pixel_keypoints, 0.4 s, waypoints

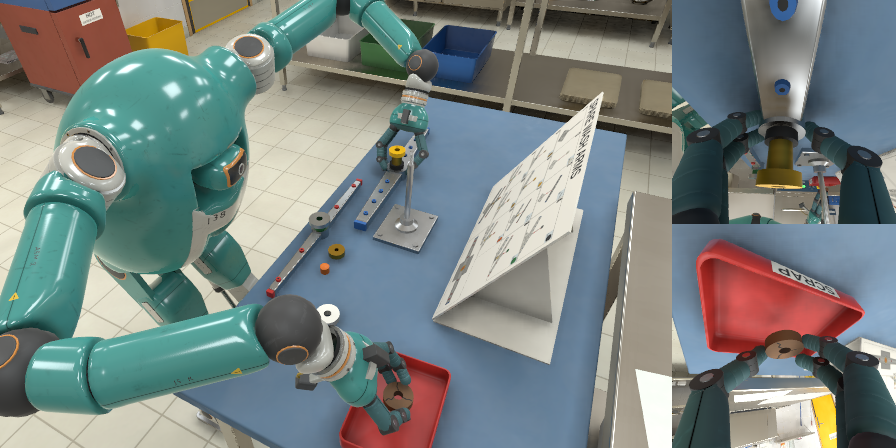R 86 235 649, 58 52 62, -7 -73 68, 32, tips 0 -26 145, 12 26 146, -12 20 145. L 147 -135 1123, -21 95 21, 89 28 -37, 40, tips 0 28 145, 12 -29 146, -12 -28 146. Base. Camera 663, -4 -75 -66

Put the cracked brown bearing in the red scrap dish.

R512710505563774513558735498t500506498i500493498m500500500 L573339500569416502552411497t500470489i500525492m500524492 B500500500
